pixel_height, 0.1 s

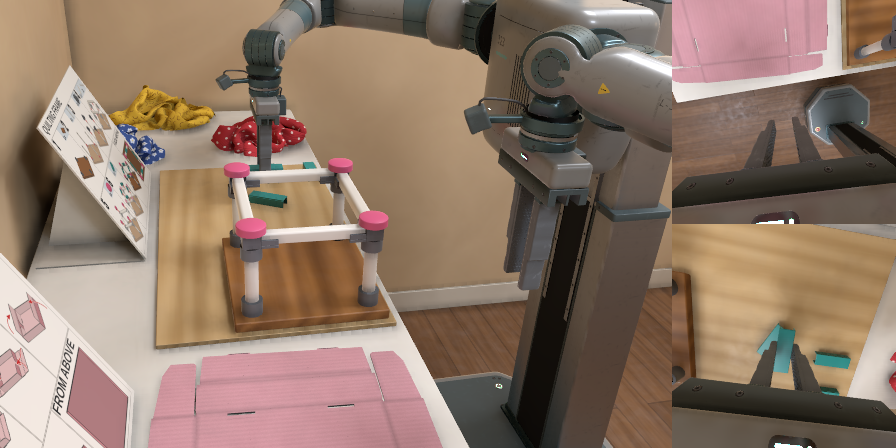R -135 558 1373, -1 100 0, -22 0 98, 26. L 247 418 724, 0 100 0, -20 0 98, 31. Base. Camera 640, 2 45 89, 100 -4 0

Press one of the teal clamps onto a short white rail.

R269159124500500500474 L521270221500500500500 B500500500
